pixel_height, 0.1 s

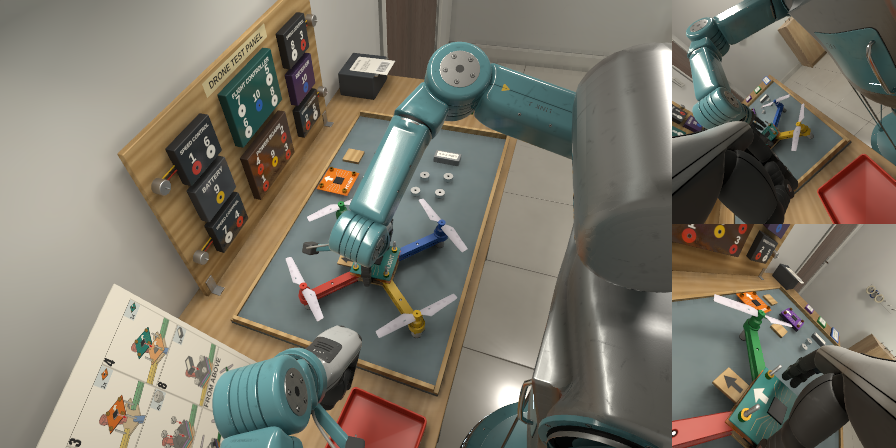R -4 709 528, 0 100 2, 33 -2 94, 90, tips 15 -6 125, 21 100 126, 4 99 125. L -56 595 239, 0 100 0, -40 0 -92, 0, tips 21 -44 80, 17 -47 124, 6 -43 74. Base. Camera 778, -8 75 66, 99 11 0

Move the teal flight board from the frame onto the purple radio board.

R374257064500500500501t500500500i500500500m500500500 L343382182500500500500t501500499i499499501m500500500
